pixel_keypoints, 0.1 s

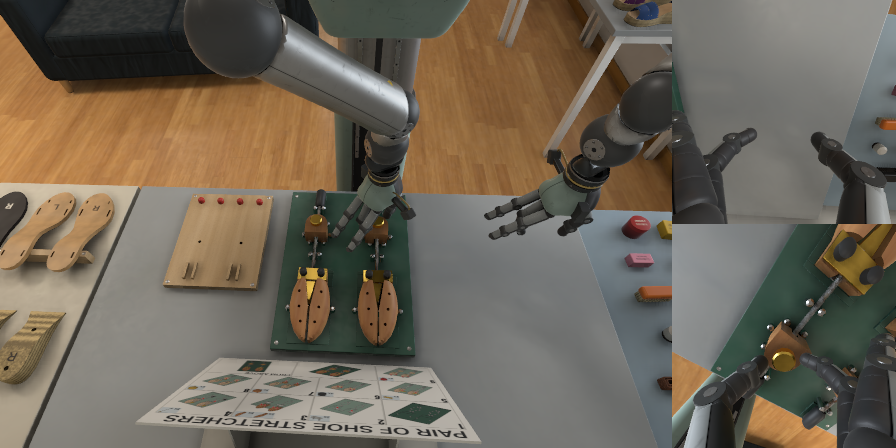R 95 -10 868, 3 57 82, -79 51 -33, 36, tips 0 -27 145, 23 98 133, 0 26 146, -23 103 129. L 405 10 756, 2 56 82, 100 2 -4, 62, tips 0 41 145, 23 -102 129, 0 -39 146, -23 -102 129. Base. Camera 775, -2 -57 -82

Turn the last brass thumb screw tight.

R545440501548485498533499503t500509500i500505495m500492500r500500500 L734448500727507500681506500t500500500i500500500m500500500r500500500 B500500500
